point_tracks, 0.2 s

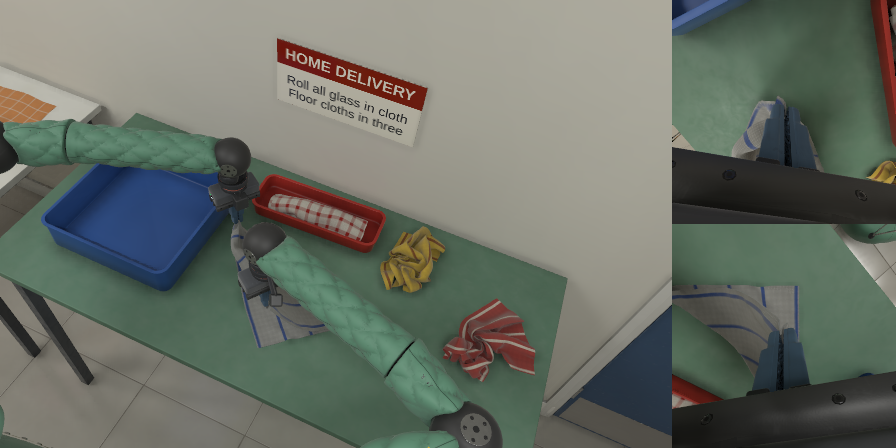R -155 169 1239, -8 62 78, -85 36 -38, 2. L -247 -17 1374, -8 62 78, 85 -36 37, 2. Camera 2140, 8 -62 -78
0: (265.2, 268.6, 1.145)
1: (270.6, 296.2, 1.243)
2: (261.6, 300.3, 1.235)
10: (232.9, 183.7, 1.281)
11: (240.3, 214.6, 1.378)
12: (232.0, 217.8, 1.370)

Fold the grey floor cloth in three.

0: (271.4, 263.6, 1.112)
1: (276.5, 292.0, 1.211)
2: (267.5, 297.1, 1.201)
10: (226.7, 180.7, 1.240)
11: (234.7, 212.4, 1.339)
12: (226.3, 216.4, 1.329)
